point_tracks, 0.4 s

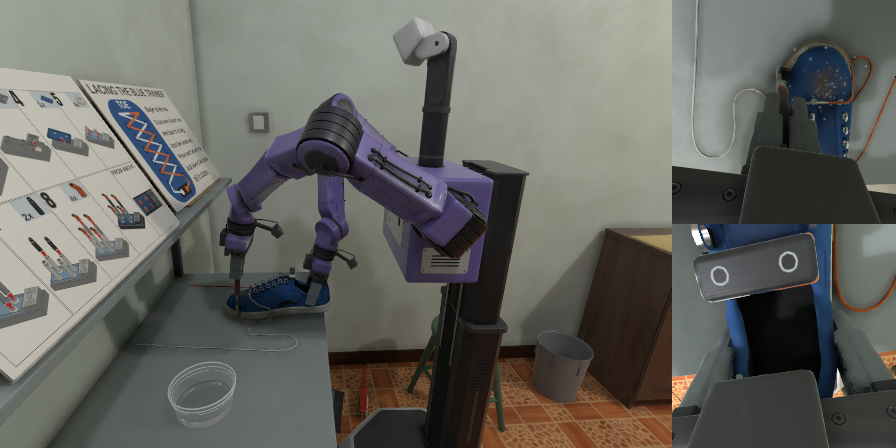R -75 204 1045, -31 91 26, -11 -31 94, 73. L -256 125 917, -21 89 41, 1 -41 91, 9. Base. Camera 567, 2 -95 -31
0: (321.5, 256.3, 1.014)
1: (310.0, 300.9, 1.002)
2: (308.6, 285.3, 1.089)
10: (240.0, 230.4, 0.869)
11: (236.9, 268.6, 0.930)
12: (234.0, 274.6, 0.904)
base: (0.000, 0.000, 0.000)

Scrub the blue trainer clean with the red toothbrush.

0: (320.9, 258.6, 1.016)
1: (310.1, 302.3, 1.008)
2: (308.4, 288.2, 1.086)
10: (235.7, 229.0, 0.885)
11: (232.0, 266.7, 0.945)
12: (226.0, 269.3, 0.929)
